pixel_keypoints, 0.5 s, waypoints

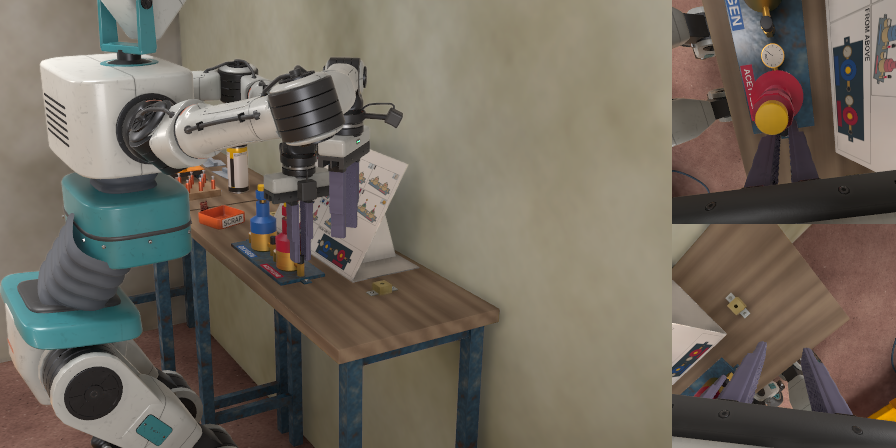R 15 2 1450, 0 95 32, -36 30 -88, 48. L -70 60 1634, 0 95 32, 88 -16 45, 12. Base. Camera 629, 0 -95 -32

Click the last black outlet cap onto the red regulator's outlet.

R508401500514492500501509500 L463455500474540502454546498
